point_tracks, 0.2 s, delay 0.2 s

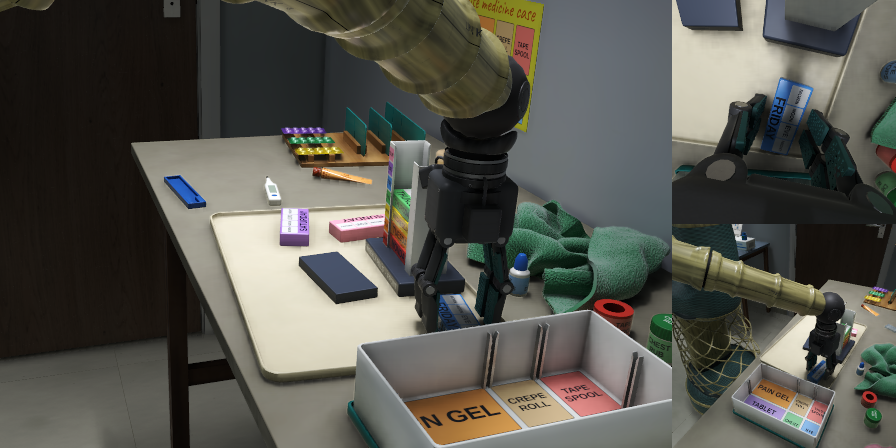R 131 89 857, -5 93 36, 99 -1 16, 56. Camera 419, 5 -93 -36
0: (469.6, 200.4, 0.814)
1: (422.9, 306.5, 0.851)
2: (490.8, 304.8, 0.863)

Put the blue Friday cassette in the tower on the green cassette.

0: (469.7, 200.0, 0.814)
1: (433.5, 305.8, 0.853)
2: (480.6, 304.6, 0.862)
